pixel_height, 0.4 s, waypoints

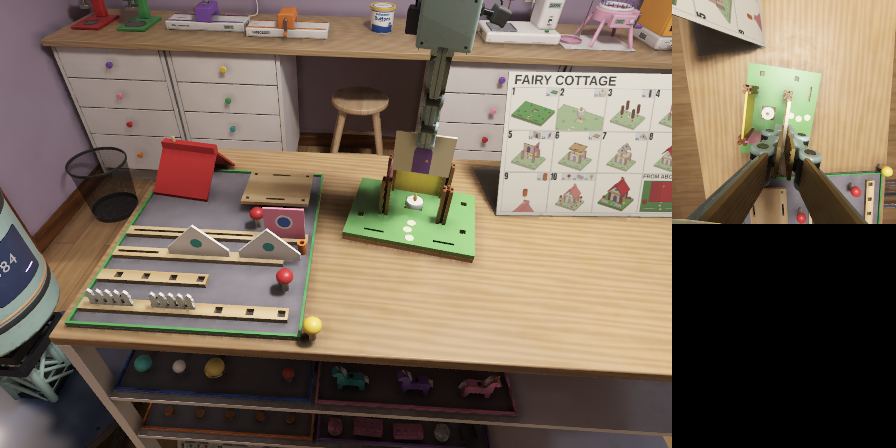R 170 361 664, -1 100 0, -24 0 -97, 4. Camera 578, 1 66 75, 100 -2 0

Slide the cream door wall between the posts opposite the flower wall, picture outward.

R420160160500500499496
